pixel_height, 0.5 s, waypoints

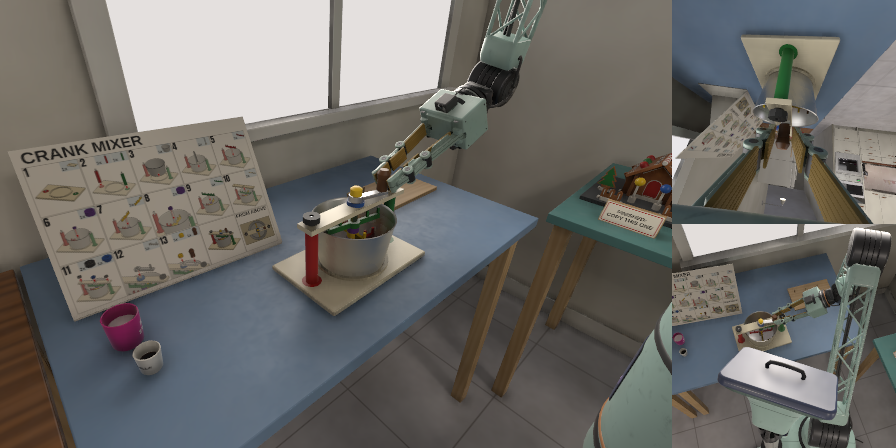R 122 301 714, -71 47 -53, 60 1 -80, 33. Base. Camera 488, 2 51 86, 100 -3 0

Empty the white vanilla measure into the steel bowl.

R389174189501500499507 B500500500
